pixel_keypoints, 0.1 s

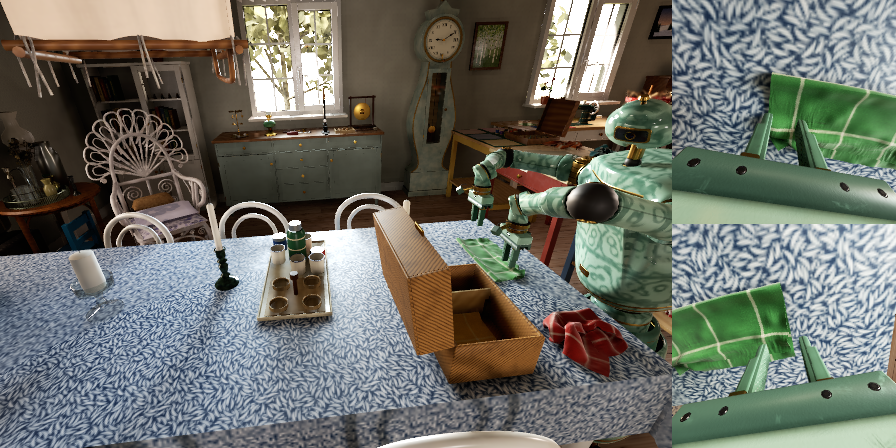R 587 -14 1318, 4 91 40, -10 -40 91, 40. L 597 127 1095, 3 90 44, -8 -44 90, 31. Base. Camera 683, -3 -90 -44

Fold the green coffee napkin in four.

R643453500643498500635489500 L675518513663557512671569513
